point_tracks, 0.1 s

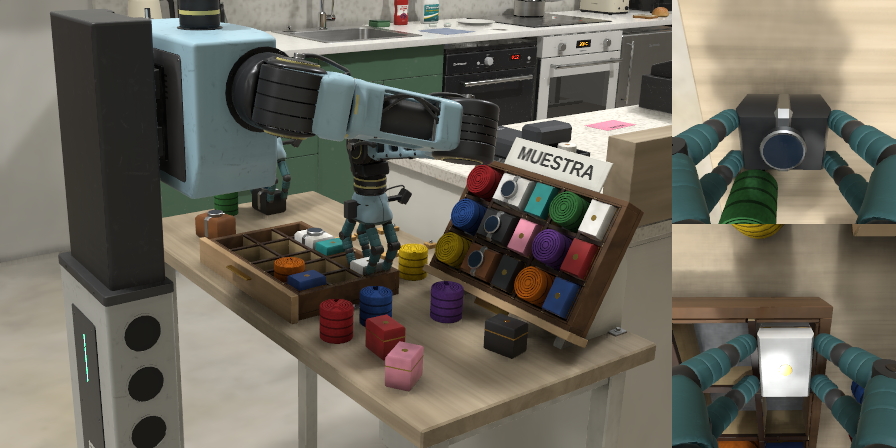R 61 68 1683, 0 95 31, 56 26 -79, 41, tips 19 -28 130, 19 30 130, -19 30 131, -19 -28 130. L -160 -77 2160, -1 95 32, 56 27 -78, 63, tips 19 39 131, 19 -40 131, -19 -40 131, -19 39 131. Base. Camera 662, 1 -95 -32
0: (368.8, 197.6, 1.646)
1: (358.1, 255.3, 1.707)
2: (377.8, 264.8, 1.659)
3: (0.019, -0.028, 0.130)
4: (0.019, 0.030, 0.130)
5: (-0.019, 0.030, 0.131)
6: (-0.019, -0.028, 0.130)
10: (267.0, 140.9, 2.122)
11: (276.6, 194.6, 2.128)
12: (259.0, 186.2, 2.193)
13: (0.019, 0.039, 0.131)
14: (0.019, -0.040, 0.131)
15: (-0.019, -0.040, 0.131)
16: (-0.019, 0.039, 0.131)
base: (0.000, 0.000, 0.000)

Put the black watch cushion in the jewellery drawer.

0: (369.1, 193.1, 1.644)
1: (358.0, 250.8, 1.705)
2: (378.4, 260.6, 1.656)
3: (0.019, -0.030, 0.131)
5: (-0.019, 0.029, 0.131)
6: (-0.019, -0.030, 0.131)
10: (267.1, 137.3, 2.119)
11: (274.8, 190.2, 2.131)
12: (260.8, 183.6, 2.183)
13: (0.019, 0.014, 0.126)
14: (0.019, -0.002, 0.121)
15: (-0.019, -0.002, 0.121)
16: (-0.019, 0.002, 0.121)
